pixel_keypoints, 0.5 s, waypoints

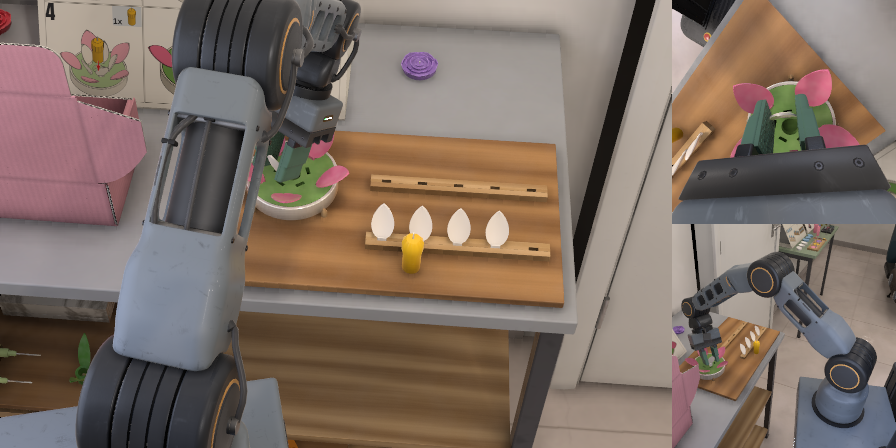R -72 -75 1345, -30 84 45, -76 -49 43, 27. Camera 1069, 0 -64 -77

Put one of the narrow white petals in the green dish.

R465285504451426507429406504
